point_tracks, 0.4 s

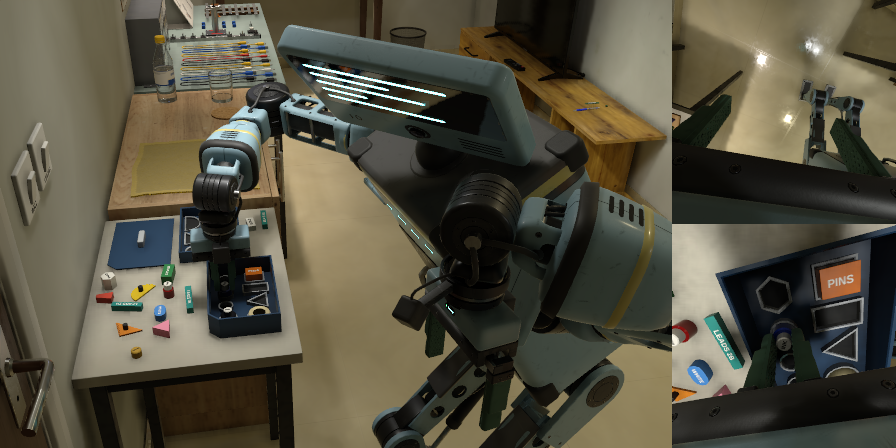R -224 119 1394, 0 86 52, 99 -8 15, 18. L 139 173 769, 0 86 52, -37 -48 80, 110. Base. Camera 1641, 0 -86 -52
0: (218.7, 231.6, 1.331)
1: (214.0, 283.1, 1.391)
2: (233.2, 281.2, 1.396)
10: (471.2, 292.2, 0.707)
11: (431.8, 342.8, 0.821)
12: (491.9, 420.4, 0.717)
base: (0.000, 0.000, 0.000)

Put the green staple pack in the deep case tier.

0: (218.3, 228.9, 1.328)
1: (210.8, 280.9, 1.387)
2: (235.7, 278.6, 1.394)
10: (471.1, 292.4, 0.707)
11: (431.8, 343.0, 0.821)
12: (491.9, 420.6, 0.717)
